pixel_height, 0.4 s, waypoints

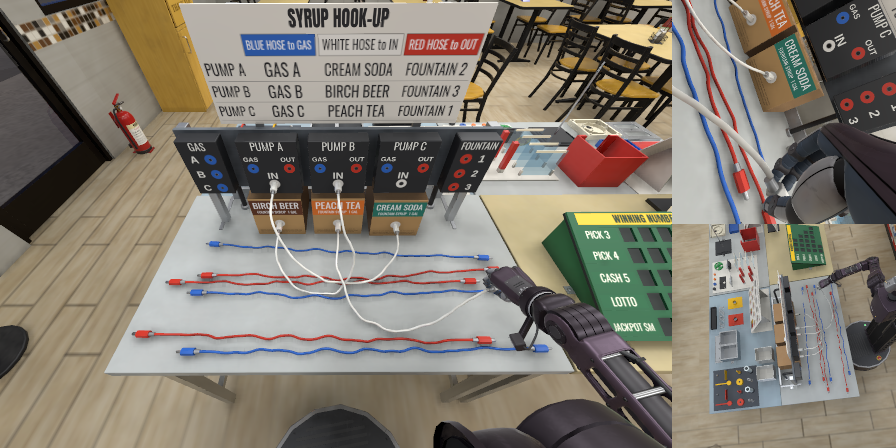R 375 559 290, 26 90 34, -43 -21 88, 10, tips 12 27 104, 20 49 105, 5 51 105, -8 34 50, -18 34 45. Base. Head -9 49. Camera 661, 0 75 66, 100 0 0

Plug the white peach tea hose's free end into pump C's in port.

R458253155506466504490t503518493i498491496m500490496r500500498l500500498 B500500500 E500500
